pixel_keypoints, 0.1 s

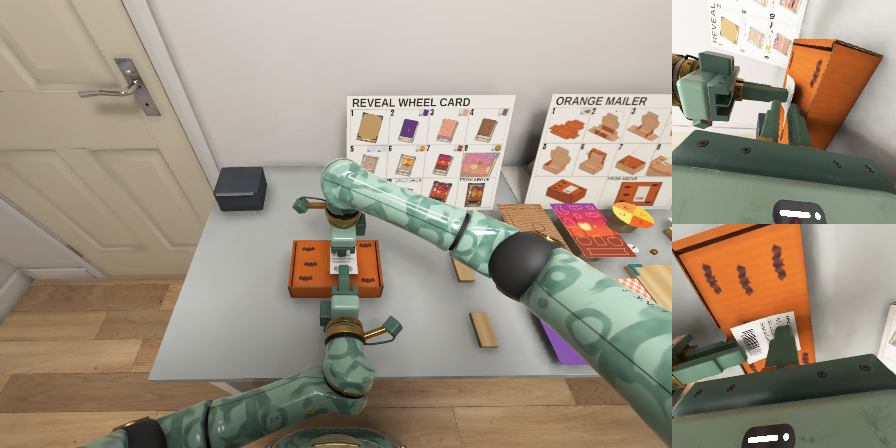R 13 61 627, 0 63 78, 0 -78 63, 0. L 16 106 581, 1 -63 78, 0 78 63, 12. Base. Head 0 51. Camera 592, 0 -63 -78

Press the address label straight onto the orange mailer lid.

R506492512505549506505535513 L508652495507581496507566496 B500500500
